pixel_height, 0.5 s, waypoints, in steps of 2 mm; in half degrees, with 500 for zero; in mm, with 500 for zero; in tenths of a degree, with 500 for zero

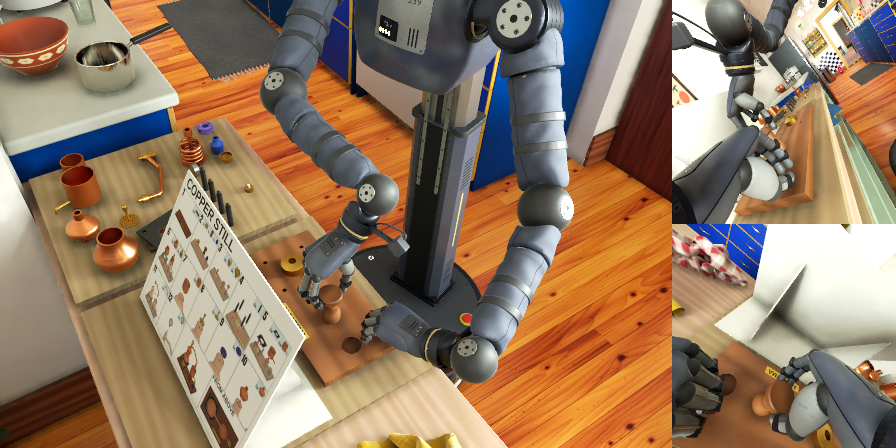R -16 863 697, 0 100 0, -88 0 -48, 39, tips 11 17 124, 24 71 126, 6 70 125, -10 41 57, -22 41 51. L 84 914 650, -38 87 33, 64 50 -58, 3, tips 15 -38 124, 21 -56 125, 4 -56 126, -12 -57 122, -27 -59 109. Base. Camera 1758, 0 70 72, 100 0 0

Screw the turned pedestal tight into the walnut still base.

R328296447501501499485t509526495i499488497m500488496r500500500l500500500 L381335415501499499529t497529504m500500500r500500500l500500500 B500500500
